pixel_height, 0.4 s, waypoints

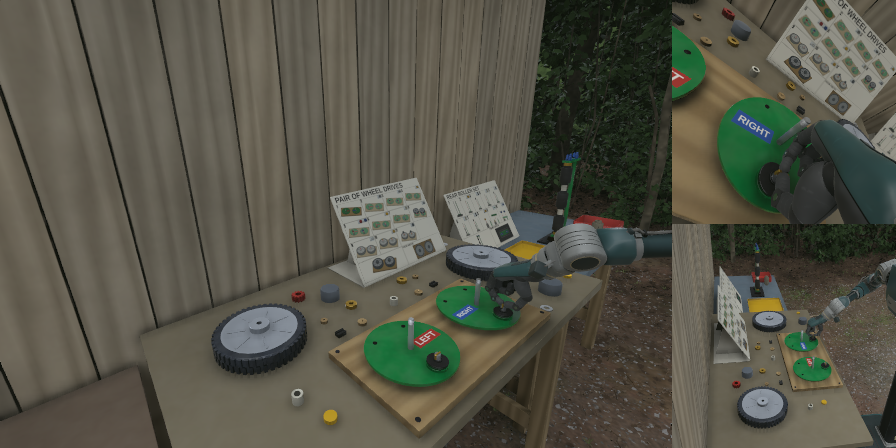R 371 443 675, -5 100 8, -54 -10 84, 0, tips 18 37 106, 20 51 108, 7 45 63, -10 43 56, -22 41 51. Base. Camera 501, -2 31 95, 100 5 0

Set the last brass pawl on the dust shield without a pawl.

R502306057500500500508t500489500i499515501m500499504r500498503l500500502 B500500500
